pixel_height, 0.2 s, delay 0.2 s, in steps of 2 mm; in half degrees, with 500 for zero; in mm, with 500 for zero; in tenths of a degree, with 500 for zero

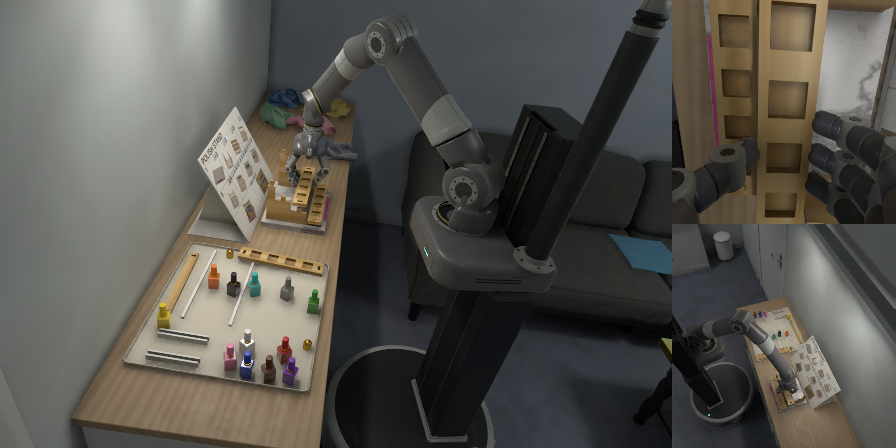R 4 796 1402, -2 100 1, -100 -2 8, 40, tips 0 -32 176, 30 31 178, 0 31 178, -30 31 178. Base. Camera 1687, 8 57 82, 99 -13 0

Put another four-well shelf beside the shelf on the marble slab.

R304181441500499501485t500525491i500488497m500486496r500487496 B500500500
